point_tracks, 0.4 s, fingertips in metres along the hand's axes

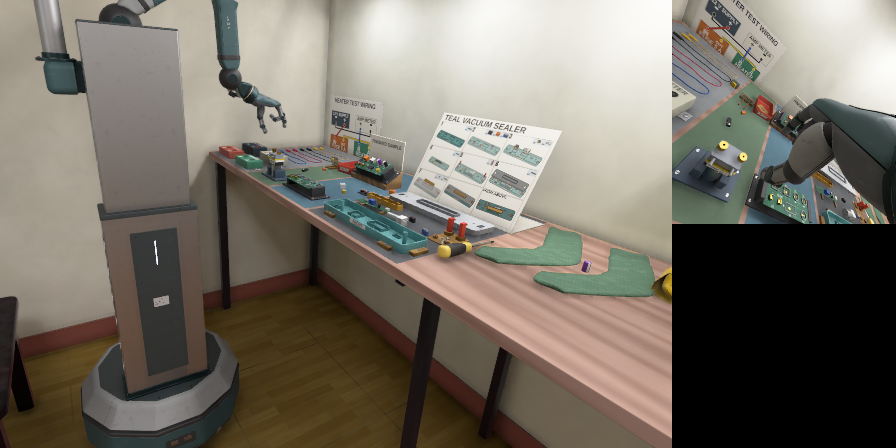R -231 -366 1527, 18 86 47, 87 -37 33, 42, tips 15 8 124, 15 85 126, 7 44 74. Base. Camera 428, 6 -93 -36
0: (265.4, 93.9, 1.470)
1: (266.3, 128.4, 1.517)
2: (281.3, 123.8, 1.537)
3 thumb: (0.015, 0.008, 0.124)
4 index: (0.015, 0.085, 0.126)
5 middle: (0.007, 0.044, 0.074)
base: (0.000, 0.000, 0.000)

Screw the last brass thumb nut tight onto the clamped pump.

0: (263.5, 92.5, 1.463)
1: (265.6, 127.2, 1.511)
2: (280.5, 121.9, 1.530)
4 index: (0.015, 0.086, 0.125)
5 middle: (0.006, 0.043, 0.074)
